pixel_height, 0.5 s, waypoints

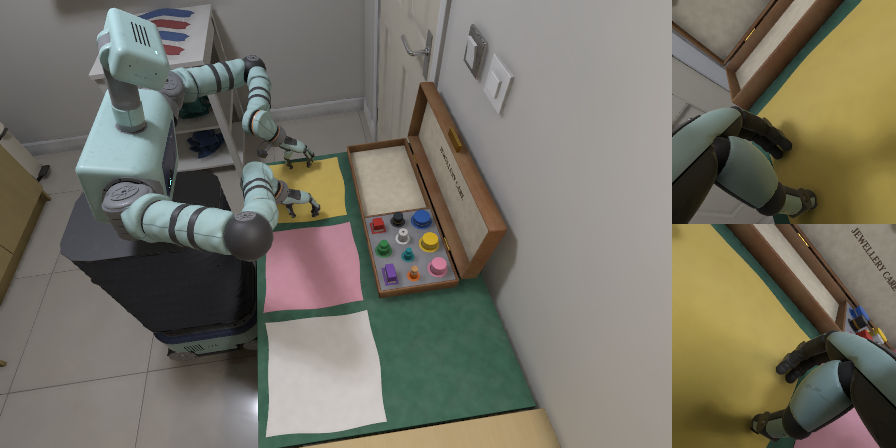R -156 870 699, 0 100 0, 99 0 13, 45, tips 12 11 105, 18 68 105, 3 69 105. L -178 870 901, 0 100 0, -99 0 -13, 45, tips 13 -11 105, 18 -68 105, 4 -68 105. Base. Camera 883, -5 80 60, 100 7 0

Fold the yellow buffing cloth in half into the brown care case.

R302213012500500500491t500505500i500495500m501495500 L299165010500500500483t500495500i500505500m500505500 B500501500
